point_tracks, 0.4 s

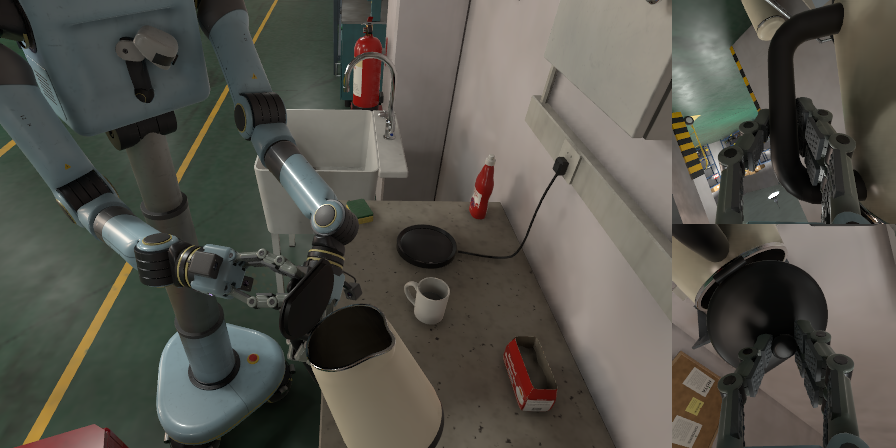R -58 85 586, 93 13 -35, 24 -92 30, 20. L -56 212 690, -24 93 -27, 72 -2 -69, 20. Camera 894, 0 -78 -63
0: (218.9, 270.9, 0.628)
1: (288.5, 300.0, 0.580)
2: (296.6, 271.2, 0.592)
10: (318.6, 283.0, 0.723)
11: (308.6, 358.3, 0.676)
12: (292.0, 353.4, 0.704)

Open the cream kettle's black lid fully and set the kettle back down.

0: (217.3, 278.8, 0.648)
1: (278.5, 312.8, 0.582)
2: (292.1, 259.5, 0.611)
10: (317.1, 281.5, 0.722)
11: (304.6, 355.9, 0.681)
12: (296.4, 353.9, 0.695)
